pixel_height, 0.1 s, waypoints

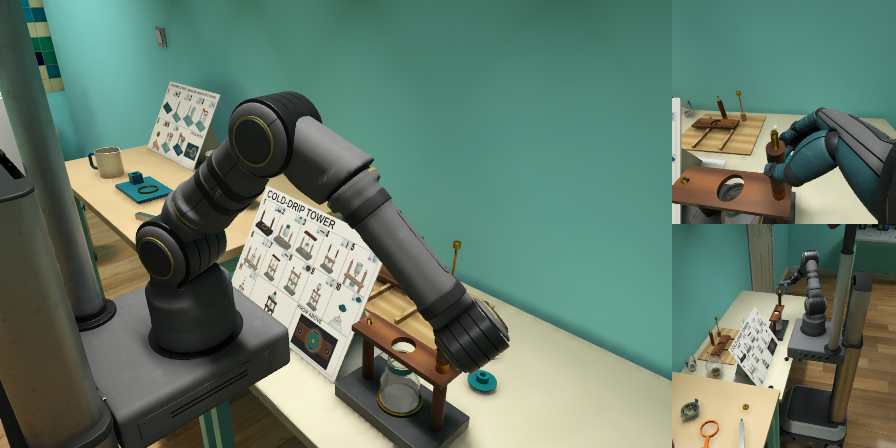R 167 458 589, -34 70 63, 88 0 47, 18, tips 13 22 104, 17 53 105, 4 53 105. Base. Camera 708, -1 44 90, 100 1 0

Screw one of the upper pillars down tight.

R448323250500499500482t503529489i499485494m500493497 B500500500
